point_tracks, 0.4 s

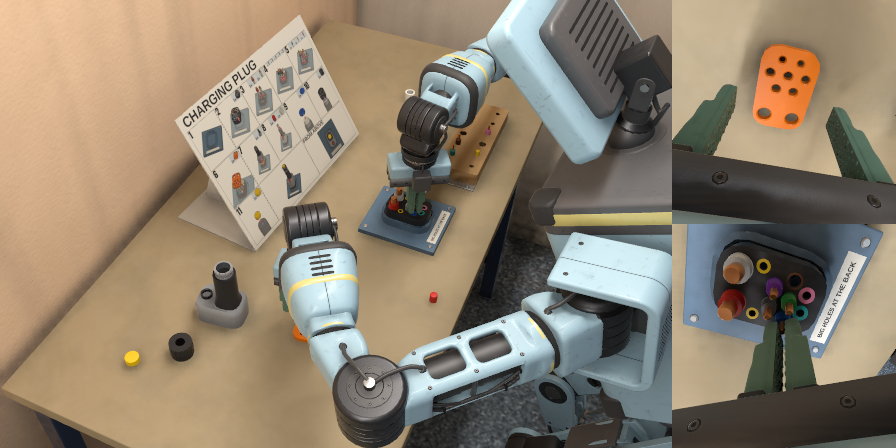R 153 -36 1466, 1 70 72, 99 -8 6, 5. L -44 148 1321, 0 70 72, -96 -19 18, 76. Base. Camera 1091, 0 -70 -71
0: (418.3, 157.7, 1.380)
1: (407.6, 205.0, 1.466)
2: (420.1, 204.0, 1.467)
10: (307.9, 262.4, 1.235)
11: (283.7, 301.9, 1.330)
12: (336.0, 313.4, 1.312)
base: (0.000, 0.000, 0.000)

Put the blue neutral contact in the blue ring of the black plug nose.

0: (418.3, 157.8, 1.380)
1: (403.8, 205.4, 1.465)
2: (423.9, 203.9, 1.468)
